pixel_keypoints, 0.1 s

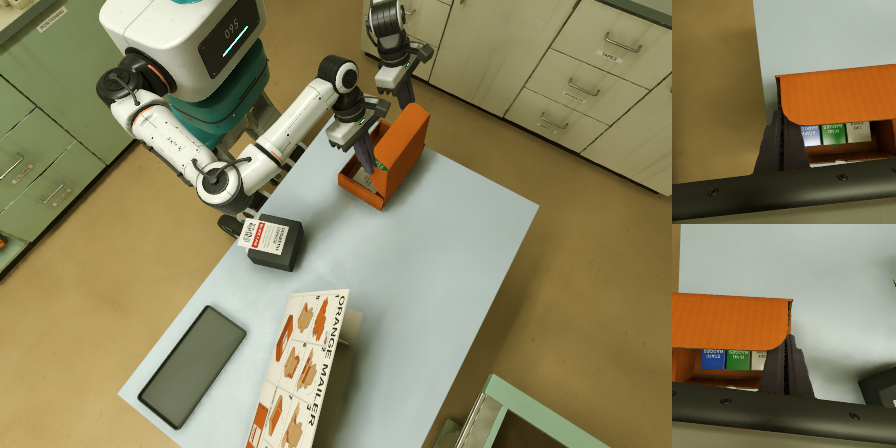R 83 -138 896, 31 56 77, -65 71 -26, 2. L 191 -282 948, 34 52 78, -53 79 -29, 2. Base. Camera 955, -1 -35 -93

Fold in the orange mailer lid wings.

R508356536531410516527416518 L550280533566340516569334514 B500500500
